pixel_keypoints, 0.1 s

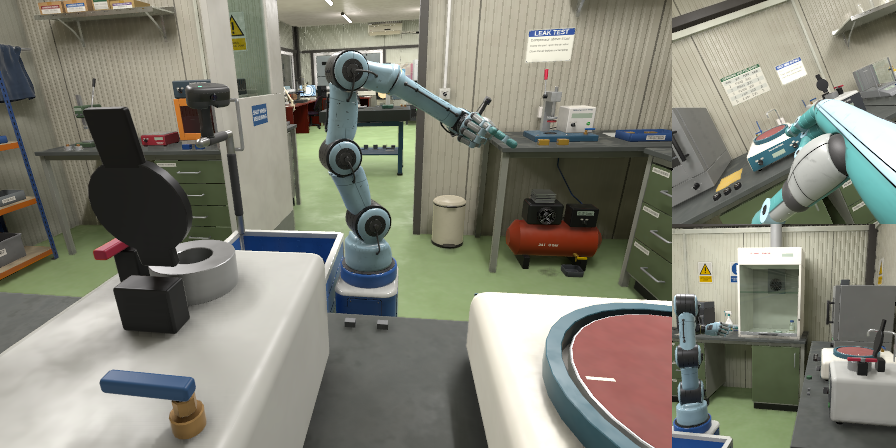R 455 -238 1078, 51 58 -64, -72 -13 -68, 81, tips 18 -13 147, 19 119 149, 7 52 94, -12 48 81, -26 46 78. Camera 434, -4 -94 -35

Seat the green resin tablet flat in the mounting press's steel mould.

R632343500672378502654361497t500500500i499501500m500500495r500500498l501501493
